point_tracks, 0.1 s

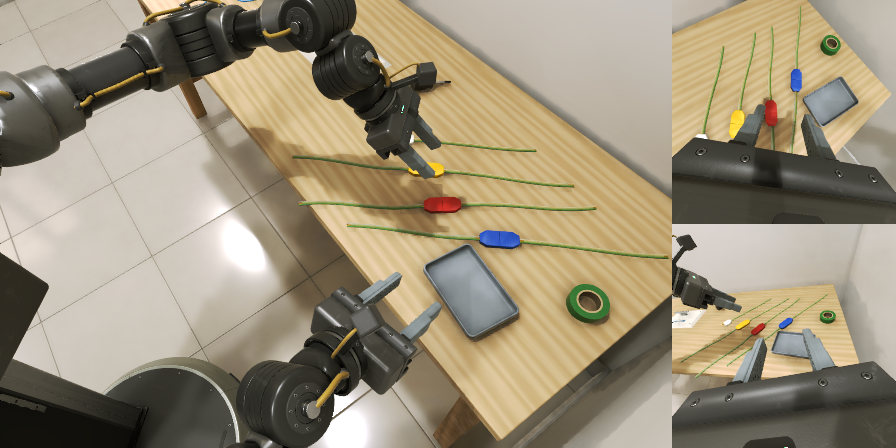R 93 91 579, 68 -38 62, 71 53 -46, 51. L 153 -111 771, 67 52 53, -27 84 -48, 51. Camera 782, -9 -51 -85
0: (345.4, 349.9, 0.505)
1: (388.6, 279.6, 0.595)
2: (433.8, 314.4, 0.563)
10: (383.4, 108.3, 0.707)
11: (424.5, 172.7, 0.754)
12: (432.0, 139.3, 0.788)

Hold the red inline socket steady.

0: (368.5, 340.4, 0.531)
1: (404.7, 276.5, 0.625)
2: (448.1, 310.4, 0.595)
10: (407.7, 126.2, 0.731)
11: (439.4, 186.7, 0.791)
12: (440.8, 154.0, 0.828)
